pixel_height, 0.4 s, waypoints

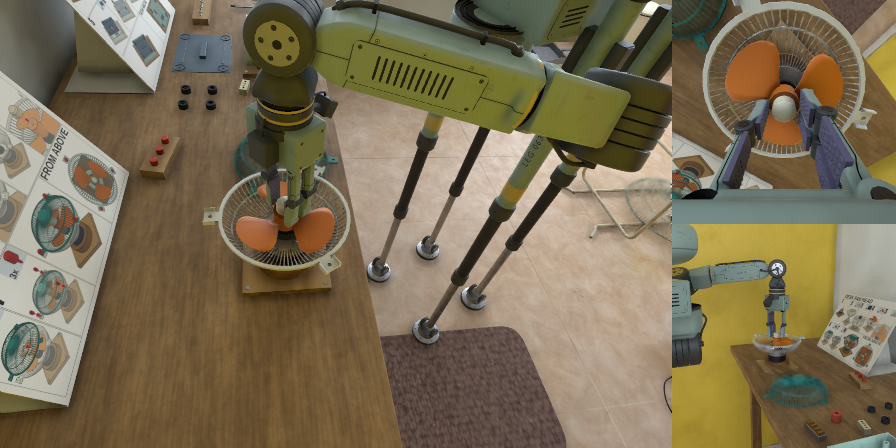R -29 431 390, 0 100 0, 77 0 -64, 35. Base. Camera 575, 8 77 63, 99 -10 0

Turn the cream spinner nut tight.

R284200145500449500486 B500500500
